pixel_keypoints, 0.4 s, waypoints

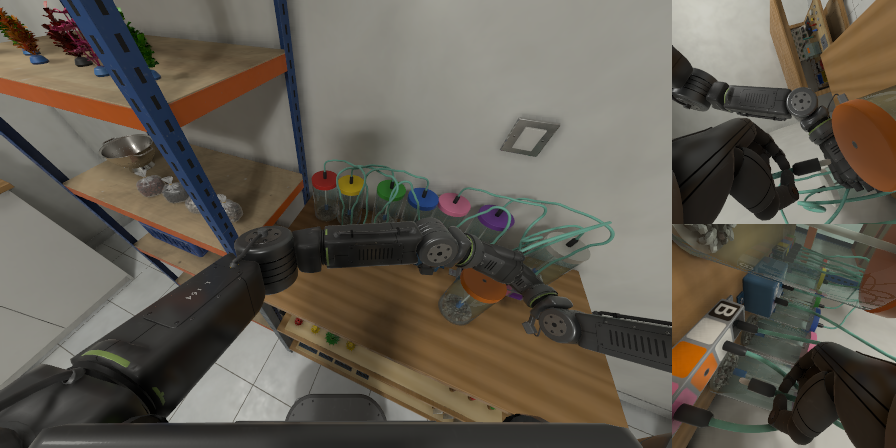R 487 113 638, 51 -30 81, -78 -56 28, 0, tips 15 30 91, 16 44 92, 6 38 52, -8 37 47, -18 36 43. L 358 80 475, 74 -9 67, -60 -55 58, 0, tips 15 -31 91, 16 -44 93, 6 -38 53, -9 -36 47, -18 -35 43. Base. Head 0 49. Camera 672, 0 -66 -75

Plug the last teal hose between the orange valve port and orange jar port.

R674591501673562499663554502t502515491i504484489m500500500r500500500l500500500 L651575500660549504672562496t504476480i506523478m500500500r500500500l501501501 B500500500 E501500
